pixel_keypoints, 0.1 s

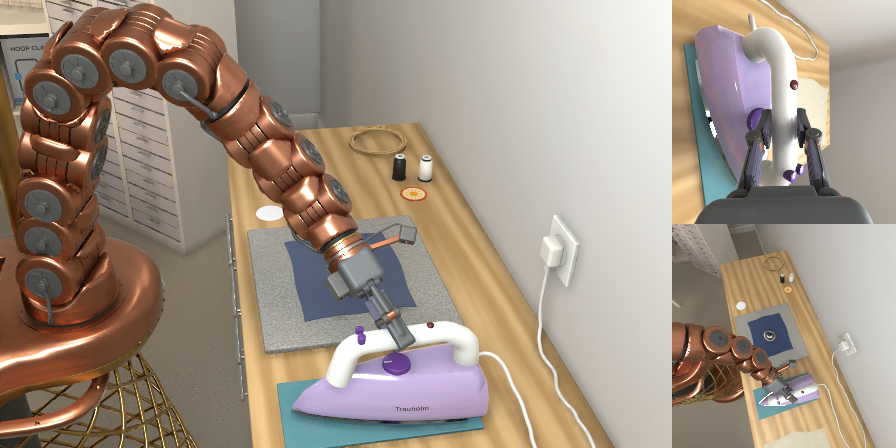R 90 161 1046, 53 83 -17, 10 -26 -96, 28. Camera 838, 1 -84 -55

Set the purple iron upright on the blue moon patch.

R518547491561655478564653504
